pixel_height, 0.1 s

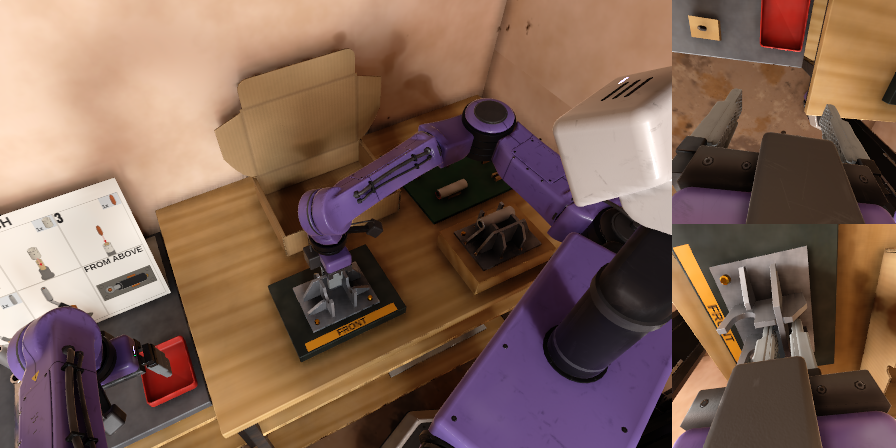R -41 781 471, -1 100 0, -43 -1 90, 19. L -350 695 238, -1 99 14, 92 -5 38, 94. Base. Camera 860, -3 79 61, 100 4 0

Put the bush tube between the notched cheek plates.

R330274085 L132379165 B500500500
